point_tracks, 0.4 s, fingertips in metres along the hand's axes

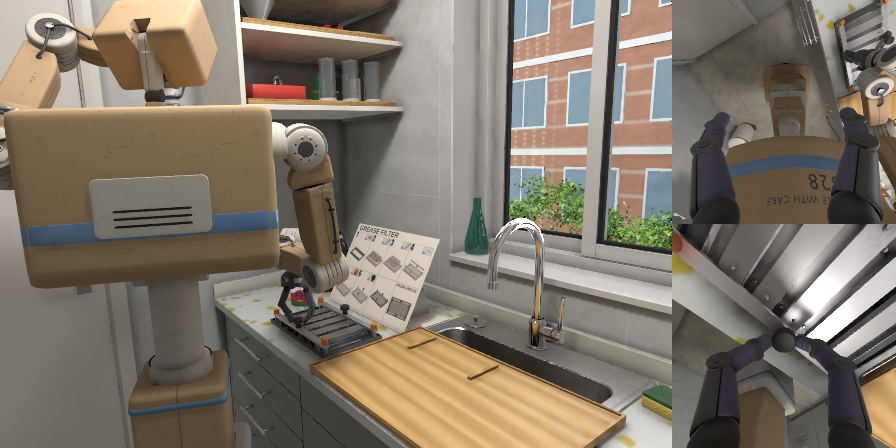R -111 276 1314, 3 99 16, 96 2 -29, 22, tips 0 -20 145, 0 19 145. L -412 -134 1145, 4 98 17, 98 -7 19, 126, tips 0 75 146, 0 -74 147. Base. Camera 552, -4 -98 -17
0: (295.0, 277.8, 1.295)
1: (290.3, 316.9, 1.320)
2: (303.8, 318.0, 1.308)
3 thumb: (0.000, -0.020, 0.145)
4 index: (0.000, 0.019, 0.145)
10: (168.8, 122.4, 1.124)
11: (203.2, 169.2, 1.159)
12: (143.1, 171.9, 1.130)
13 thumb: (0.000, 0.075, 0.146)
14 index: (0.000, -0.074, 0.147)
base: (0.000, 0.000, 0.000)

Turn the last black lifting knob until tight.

0: (294.6, 276.2, 1.295)
1: (288.3, 316.1, 1.315)
2: (305.0, 315.6, 1.314)
3 thumb: (0.000, -0.024, 0.145)
4 index: (0.000, 0.023, 0.146)
